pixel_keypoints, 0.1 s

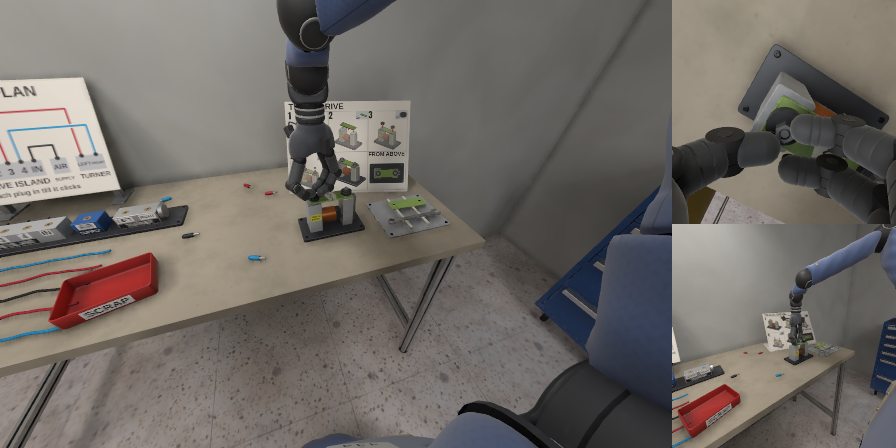R -53 -76 574, 0 77 64, 70 -45 55, 2, tips 0 -14 159, 15 14 160, -15 7 158. Base. Head -14 40. Camera 433, 0 -76 -64

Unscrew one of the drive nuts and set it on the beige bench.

R476385504478456506481451503t500503498i500495498m500500500 B500500500
